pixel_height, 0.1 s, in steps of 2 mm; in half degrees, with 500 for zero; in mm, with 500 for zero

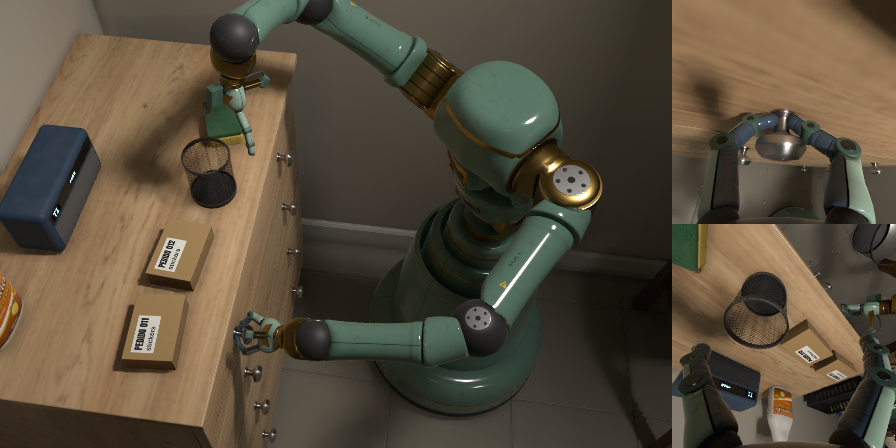R -169 790 725, -15 98 -14, 66 0 -75, 83, tips 0 -59 91, 0 58 91. L -168 1054 501, -80 51 31, 11 -39 92, 5, tips 0 7 92, 0 -9 93. Camera 1800, 0 82 57, 100 0 0

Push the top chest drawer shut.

R228132505500500500500t500500499i500500500 L233331373500500501495t500484491i500527482
